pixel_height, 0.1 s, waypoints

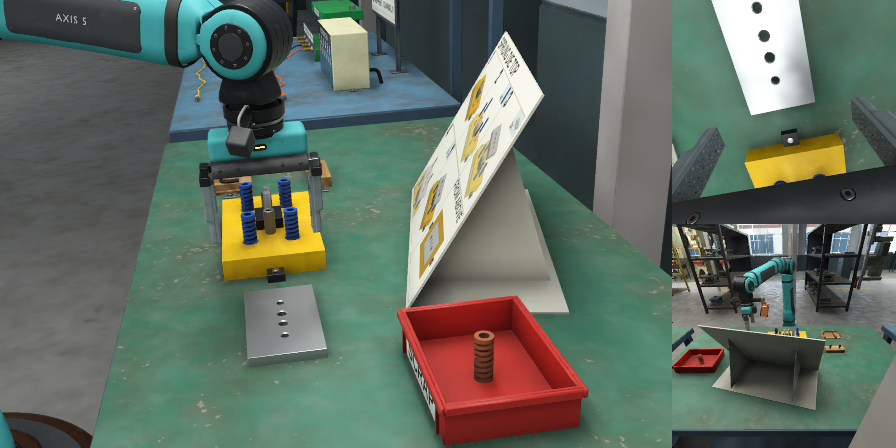R -106 355 862, 0 100 1, -99 0 -14, 110. Camera 465, -2 38 92, 100 6 0

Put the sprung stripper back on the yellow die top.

R277270072498500499500
